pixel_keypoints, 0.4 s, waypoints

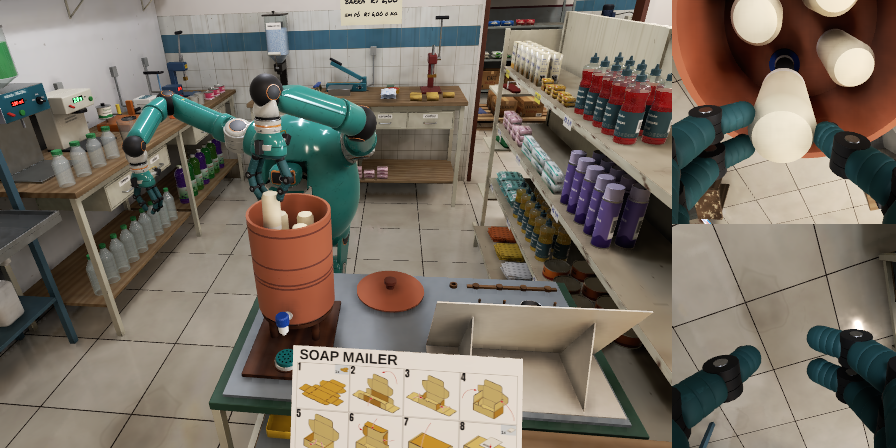R -678 -58 1620, 4 88 48, 92 16 -36, 28, tips 0 -23 145, 12 22 146, -12 22 147. L -155 -73 1056, -1 92 38, 86 20 -46, 35, tips 0 26 145, 12 -25 146, -12 -25 147. Base. Camera 1666, -4 -88 -47

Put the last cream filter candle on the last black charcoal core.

R307429500309474501321476499t500500500i500500500m500500500 L428392489441467503427462496t500486496i500510498m500511497 B500500500
